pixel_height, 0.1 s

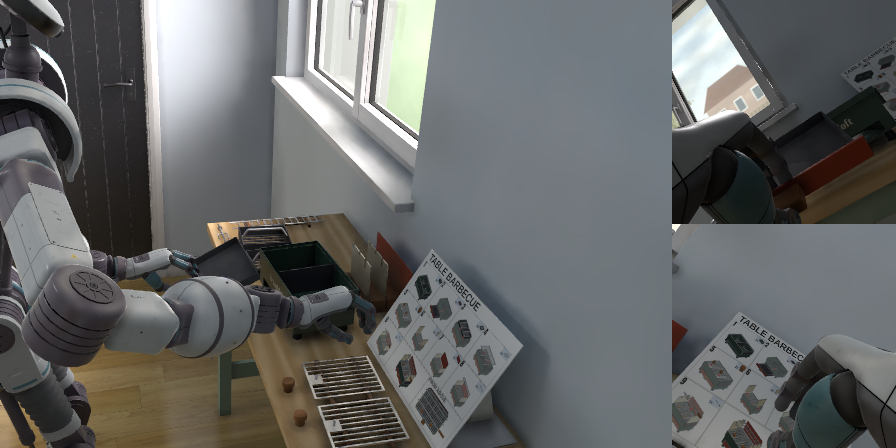R 103 867 1287, 57 79 22, 74 -61 29, 24, tips 22 36 153, 30 80 155, 6 81 155. L -334 980 1628, 67 69 28, -64 72 -27, 27, tips 21 -34 153, 30 -81 154, 6 -82 154. Base. Camera 1053, 3 43 90, 100 -7 0

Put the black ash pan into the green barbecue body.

R354329186t500500500i500500500m500500500 L181301048497500508485t503469489i499521493m501511496 B500500500
